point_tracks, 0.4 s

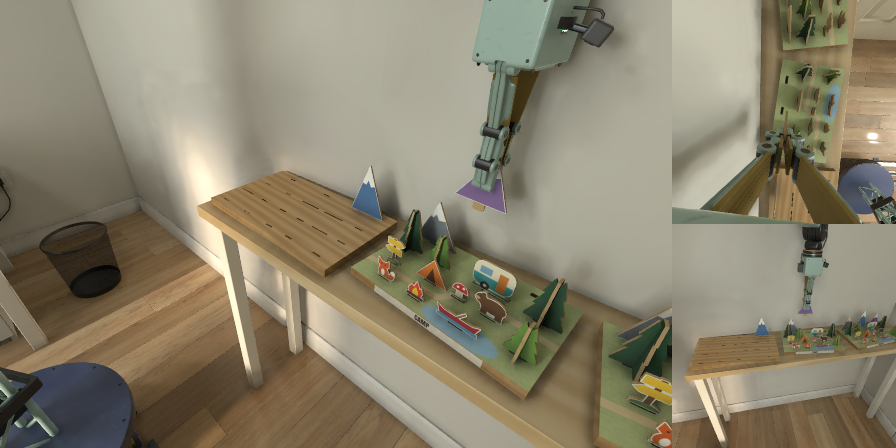R 240 -78 540, -2 84 55, -74 35 -57, 2. Camera 1184, 0 -84 -54
0: (509.5, 94.8, 0.474)
1: (490.1, 171.9, 0.546)
2: (483.2, 175.7, 0.534)

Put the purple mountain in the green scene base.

0: (577.8, 131.9, 0.435)
1: (549.1, 210.1, 0.506)
2: (543.6, 214.8, 0.495)
